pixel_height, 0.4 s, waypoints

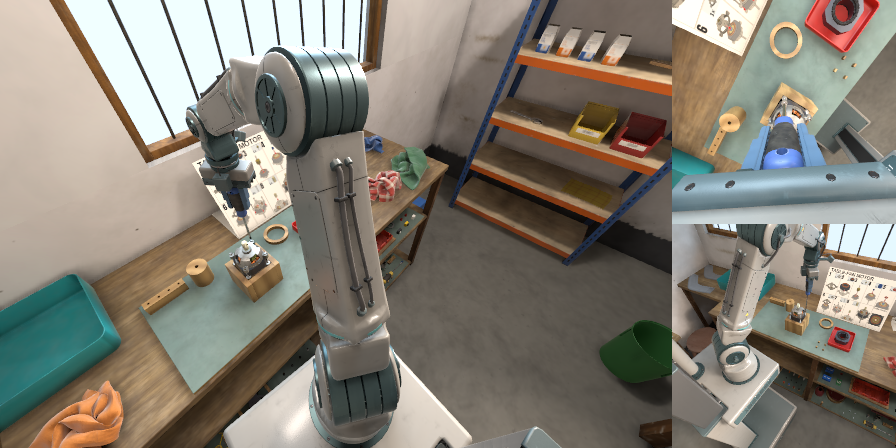R -252 483 525, 0 100 0, 99 0 -11, 31. Base. Camera 781, 0 73 68, 100 0 0

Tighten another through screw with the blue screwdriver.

R238204293500499500490 B500500500
